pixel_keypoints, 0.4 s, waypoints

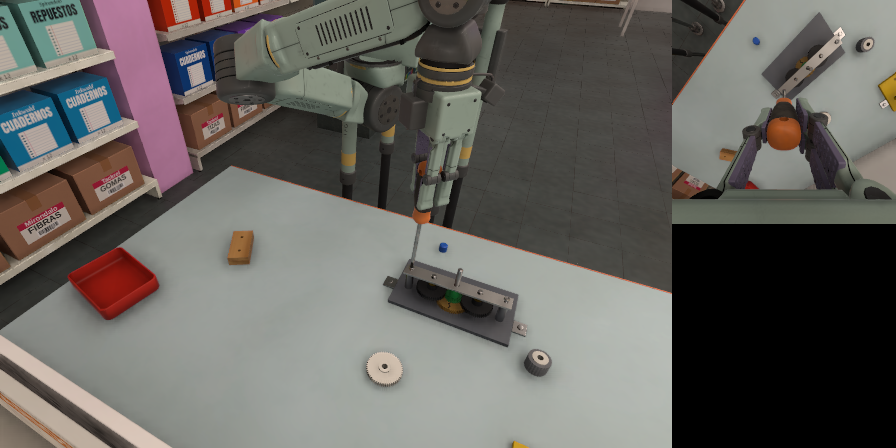R 127 -52 554, 1 78 63, 33 59 -74, 30. Base. Camera 520, 0 -78 -63

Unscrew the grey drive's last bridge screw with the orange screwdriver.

R601322502580443474595446532 B500500500
